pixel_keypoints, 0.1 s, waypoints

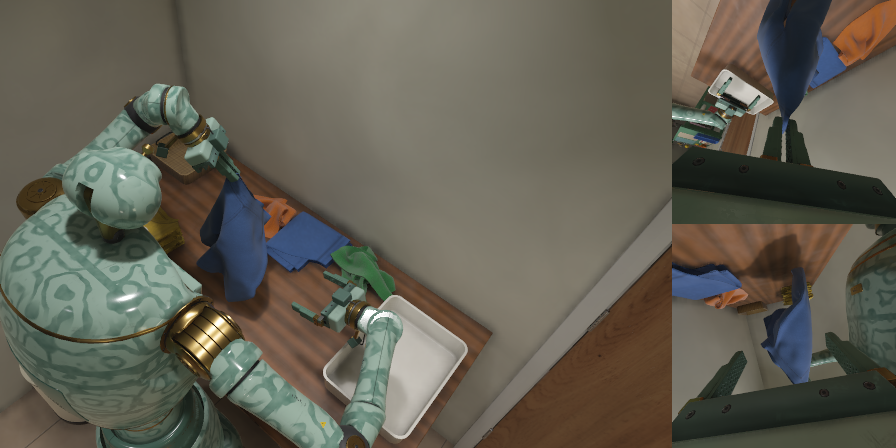R -57 165 1217, -78 -32 53, -61 56 -56, 110. L -231 -113 1115, 46 57 68, 7 -79 61, 7. Base. Camera 1249, 10 -65 -75

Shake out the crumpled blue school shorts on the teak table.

R515630500492574500459624500 L363368500397418498395428502 B500500500
